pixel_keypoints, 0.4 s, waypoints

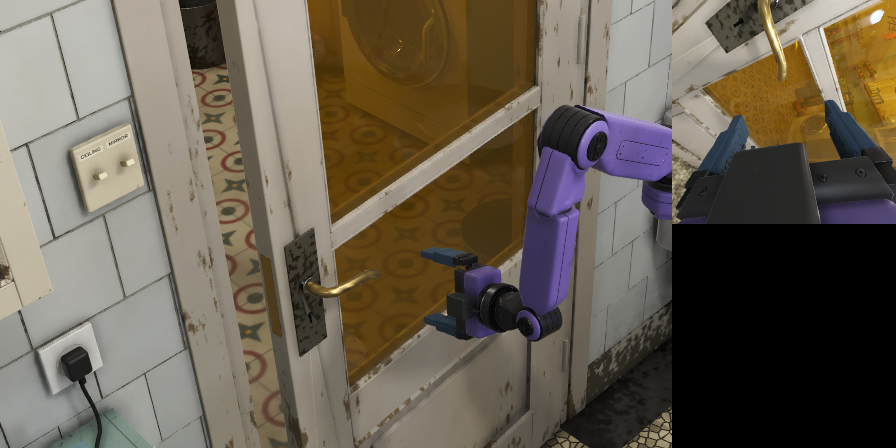R 148 95 1694, -59 -16 79, -6 -97 -25, 94. Camera 2048, -9 -80 -60

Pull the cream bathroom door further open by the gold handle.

R629664511568664506571568492
